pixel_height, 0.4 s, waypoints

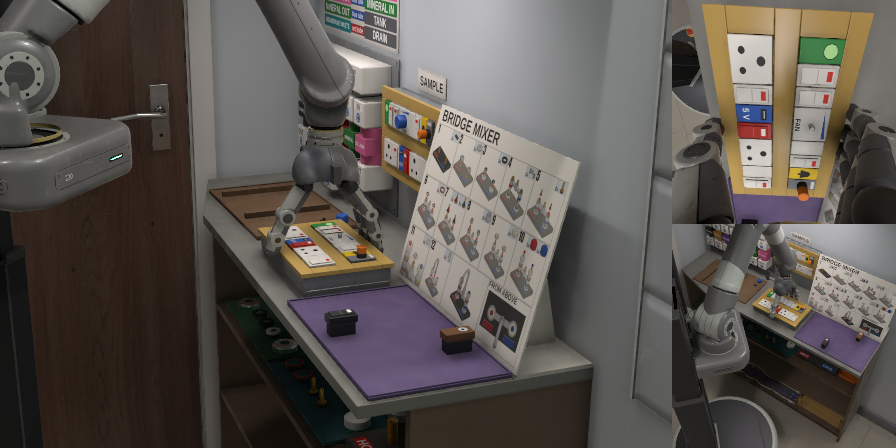R -23 583 1757, -2 100 2, 94 1 33, 152, tips 0 -93 175, 30 87 179, 0 87 178, -30 87 178. Base. Camera 633, 0 30 95, 100 0 0

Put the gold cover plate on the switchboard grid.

R323240050500500500489t500546510i500479506m500477506r500477506 B500500500
